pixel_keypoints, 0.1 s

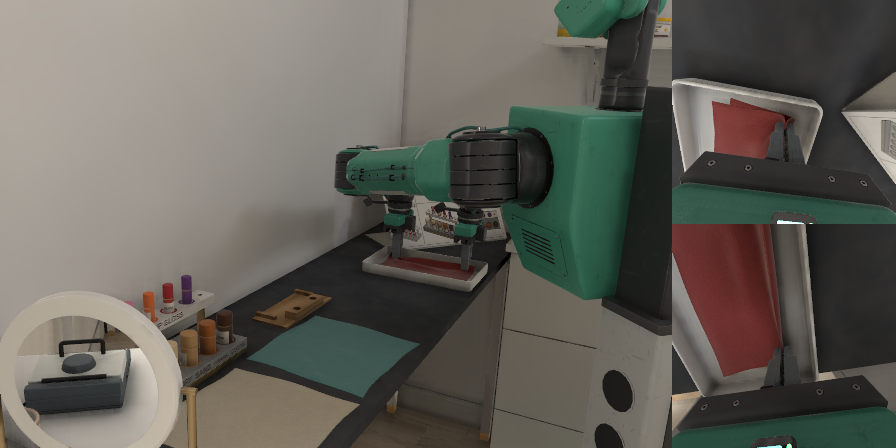R 349 110 1712, -4 96 27, 46 -22 86, 3. L 173 83 1801, -3 97 26, 46 -21 86, 3. Base. Camera 567, 3 -97 -26

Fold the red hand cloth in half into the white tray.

R631494502626561499630556504 L563481502562539504558544500 B500500500
